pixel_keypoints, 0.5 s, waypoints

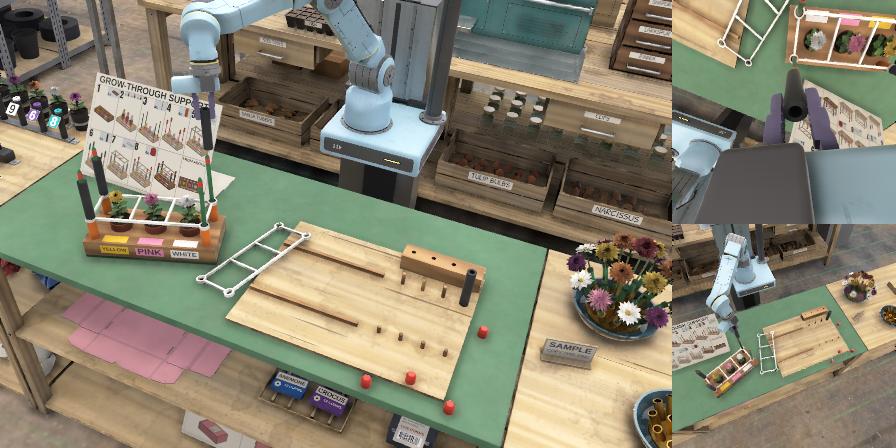R -294 -257 1414, 2 91 41, -97 12 -23, 21. Base. Camera 1064, 5 -78 -63

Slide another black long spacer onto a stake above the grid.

R372317546381390542373391546 B500500500
